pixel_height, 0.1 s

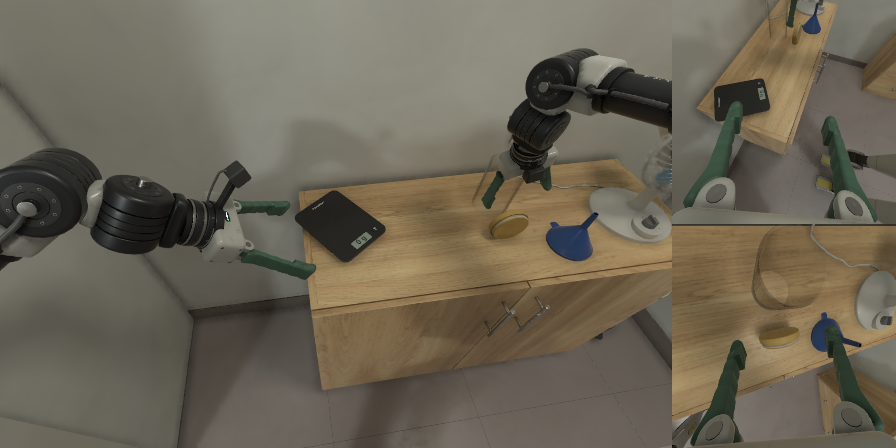R 440 570 564, 31 93 21, 93 -34 12, 124. L -75 459 343, 67 65 35, 38 10 -92, 124. Camera 731, 0 77 63, 100 0 0

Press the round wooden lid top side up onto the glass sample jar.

R512198136500499500500 L292237272
